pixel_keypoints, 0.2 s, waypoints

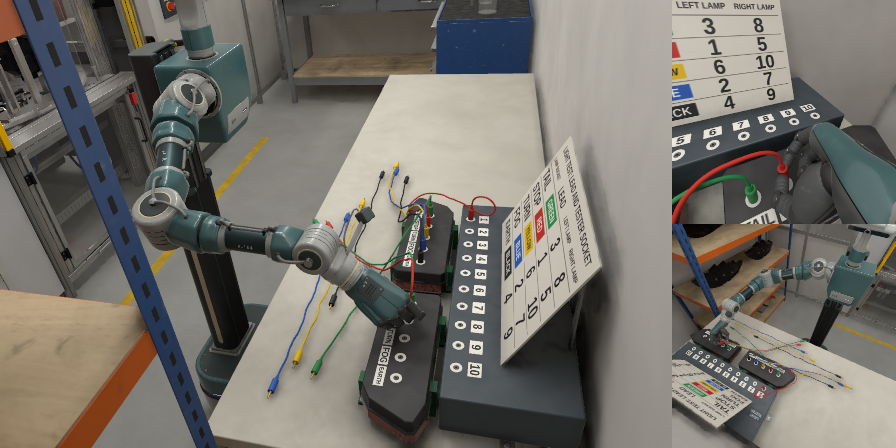R 141 165 989, 55 47 69, 56 40 -72, 2, tips 18 35 106, 19 58 108, 7 45 63, -10 43 56, -22 42 51. Base. Camera 788, -10 -83 -55

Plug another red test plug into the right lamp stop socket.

R541596501570630499575635503t501508496i501492496m500500501r500500500l501500501 B500500500
